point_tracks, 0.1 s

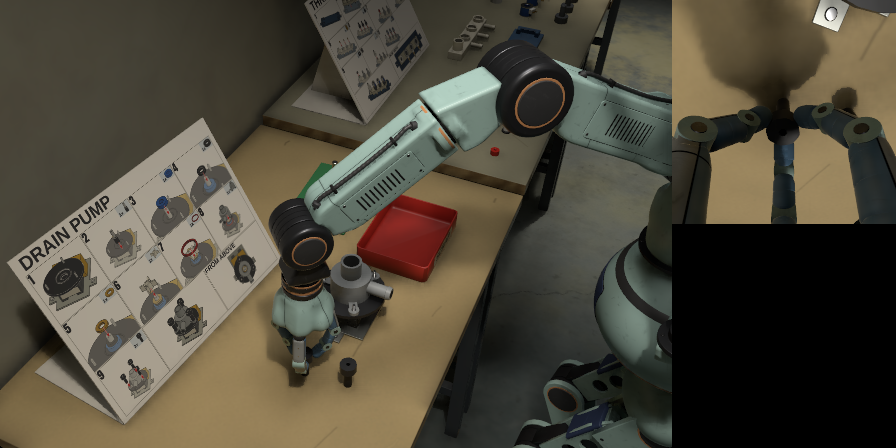R -48 203 1182, 0 75 66, 80 40 -45, 21, tips 0 -20 146, 16 8 146, -15 9 146. Base. Camera 976, 1 -76 -65
0: (302.1, 300.2, 1.103)
1: (293.8, 346.8, 1.192)
2: (314.3, 359.4, 1.173)
3: (0.000, -0.020, 0.146)
4: (0.016, 0.008, 0.146)
5: (-0.015, 0.009, 0.146)
base: (0.000, 0.000, 0.000)

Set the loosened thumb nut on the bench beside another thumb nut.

0: (302.3, 301.2, 1.105)
1: (297.4, 350.0, 1.190)
2: (310.6, 358.1, 1.178)
3: (0.000, -0.008, 0.140)
4: (0.001, -0.001, 0.138)
5: (0.000, 0.001, 0.138)
